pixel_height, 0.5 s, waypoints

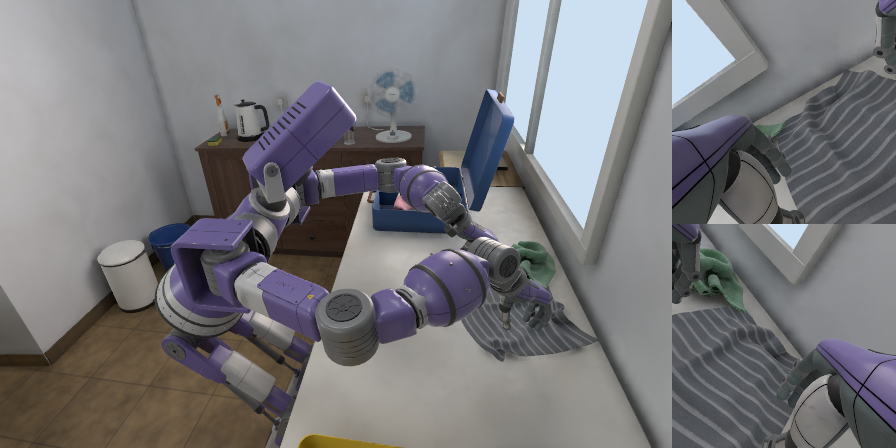R 344 614 617, -2 100 0, 96 2 27, 38, tips 15 20 125, 21 73 125, 4 74 126, -13 73 122. L 322 614 810, -1 100 1, -100 -1 -1, 37, tips 15 -21 124, 21 -73 126, 4 -73 126, -12 -74 122. Base. Camera 690, -4 49 87, 100 7 0

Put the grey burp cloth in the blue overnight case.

R515339015500502500501t500500500i500500501m499500500r500500500 L481290014498504500500t501500501i500500500m500500500r500500500 B500500500
